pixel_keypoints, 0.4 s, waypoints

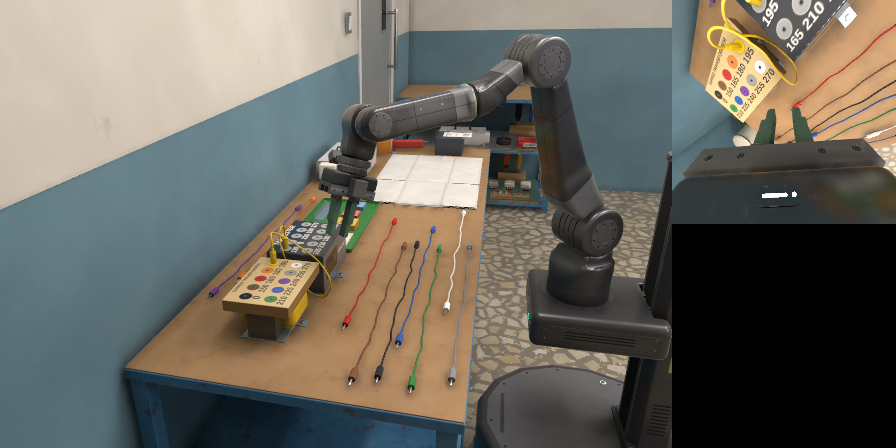R 3 13 1163, -23 96 13, 82 12 56, 23. Base. Camera 628, -3 -93 -38

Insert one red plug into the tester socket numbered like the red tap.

R519446534500527515520532502 B500500500
